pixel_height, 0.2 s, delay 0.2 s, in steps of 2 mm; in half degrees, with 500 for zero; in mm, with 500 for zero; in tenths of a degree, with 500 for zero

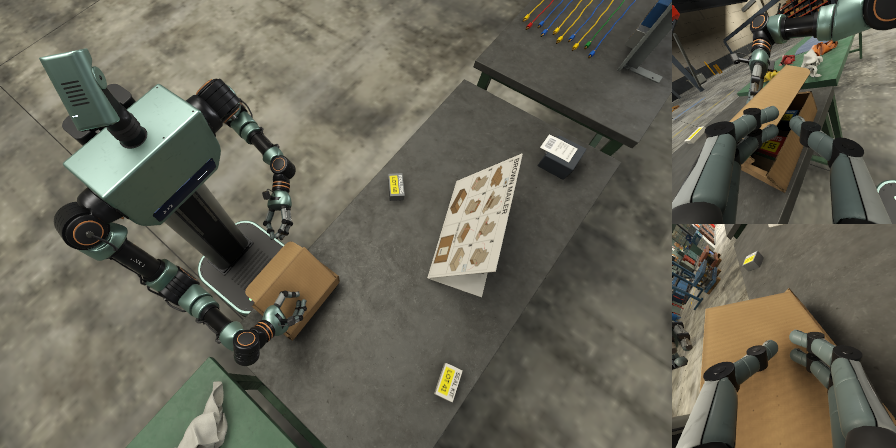R -187 1153 253, 48 57 67, 39 55 -74, 12, tips 0 -15 145, 12 14 147, -12 14 146. L -264 1116 461, -8 20 -98, -88 45 17, 12, tips 0 15 146, 12 -14 146, -12 -14 147. Base. Camera 2093, -5 91 40, 100 6 0

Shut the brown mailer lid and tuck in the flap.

R297299470500500500499t500500500i500500500m500500501 L269253490514537468501t500501500i500500500m500501500 B500500500
